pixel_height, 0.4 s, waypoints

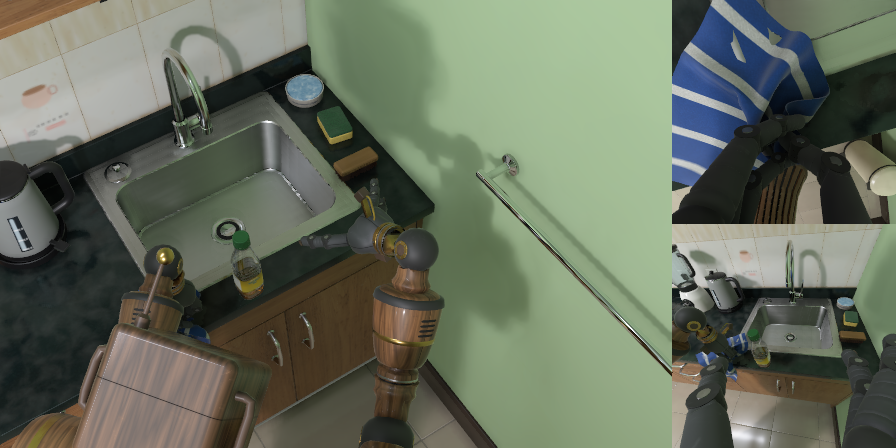R -37 1372 1061, -60 46 65, 74 0 68, 126, tips 0 -76 145, 23 103 129, 0 74 146, -23 102 129. L -387 1694 1048, -2 100 9, 99 0 17, 0, tips 0 3 142, 23 12 140, 0 -11 149, -23 14 139. Camera 1884, -2 79 61, 100 3 0

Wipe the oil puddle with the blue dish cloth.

R336219511500500500500t500500500i500499500m500499500r500500500 L195309187500500500500t500480487i500500499m500524490r500500500
